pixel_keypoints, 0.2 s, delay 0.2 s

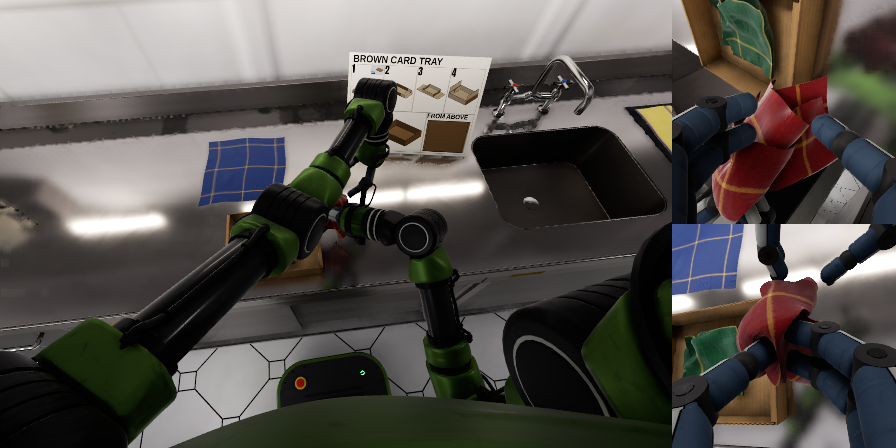R 16 -30 709, -27 -20 94, 96 -2 28, 1, tips 0 -11 145, 12 8 146, -12 6 146. L 20 -91 784, -54 72 44, 79 24 56, 36, tips 0 28 146, 12 -26 146, -12 -26 147. Base. Camera 813, 0 -48 -88

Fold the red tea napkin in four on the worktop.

R524494500503479501509479499t500510496i500494497m500493497 L535398514517459515498448510t500500499i500500500m500500500 B500500500
